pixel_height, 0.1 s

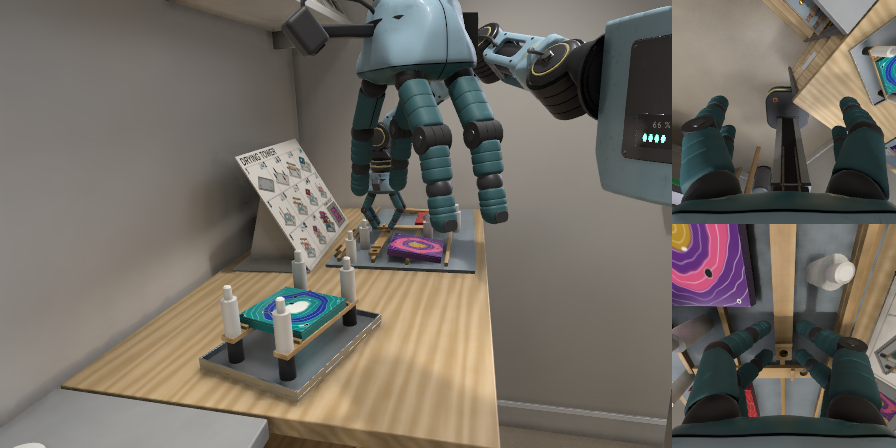R 105 314 1146, 0 100 0, -96 0 27, 25, tips 19 -21 131, 19 21 131, -19 21 131, -19 -21 131. L 56 70 340, 0 100 0, -34 0 94, 112, tips 19 66 131, 19 -66 131, -19 -66 131, -19 66 131. Base. Camera 372, -2 26 96, 100 6 0

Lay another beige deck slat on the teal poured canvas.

R384232029500500500501t500499500i500500500m500500500r500500500 L415189302500500500500
